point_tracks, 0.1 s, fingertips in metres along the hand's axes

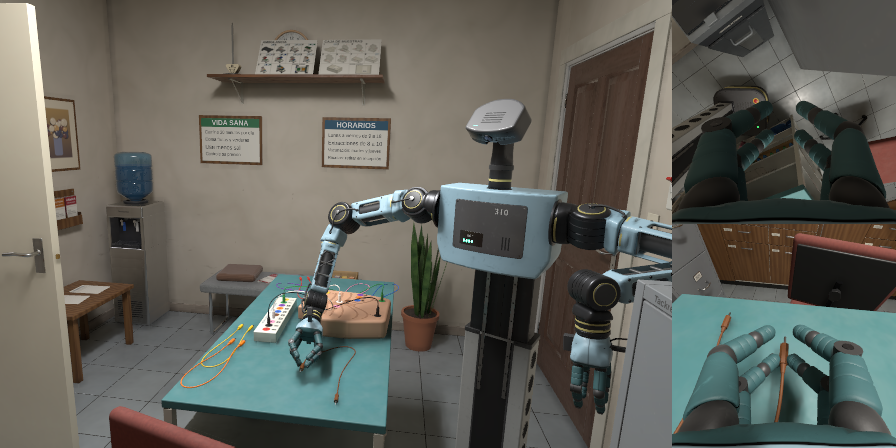R -95 392 1255, -13 61 -79, -99 -12 7, 17, tips 18 -17 131, 19 17 131, -19 10 130, -19 -12 131. L 500 342 847, 6 99 13, -62 14 -77, 24, tips 19 20 131, 19 -20 131, -19 -20 131, -19 20 131. Base. Camera 693, 2 -98 -19
0: (309.4, 325.2, 1.349)
1: (308.6, 358.8, 1.254)
2: (295.9, 357.1, 1.256)
3 thumb: (0.018, -0.017, 0.131)
4 index: (0.019, 0.017, 0.131)
5 middle: (-0.019, 0.010, 0.130)
6 ring: (-0.019, -0.012, 0.131)
10: (591.2, 339.2, 0.831)
11: (588.1, 402.7, 0.830)
12: (591.9, 392.7, 0.863)
13 thumb: (0.019, 0.020, 0.131)
14 index: (0.019, -0.020, 0.131)
15 middle: (-0.019, -0.020, 0.131)
16 ring: (-0.019, 0.020, 0.131)
base: (0.000, 0.000, 0.000)

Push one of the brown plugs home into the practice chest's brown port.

0: (314.7, 302.1, 1.354)
1: (313.5, 336.4, 1.268)
2: (301.4, 332.9, 1.265)
5 middle: (-0.019, -0.002, 0.125)
6 ring: (-0.020, 0.002, 0.125)
10: (591.4, 339.0, 0.831)
11: (588.3, 402.5, 0.830)
12: (592.1, 392.5, 0.864)
15 middle: (-0.019, -0.020, 0.132)
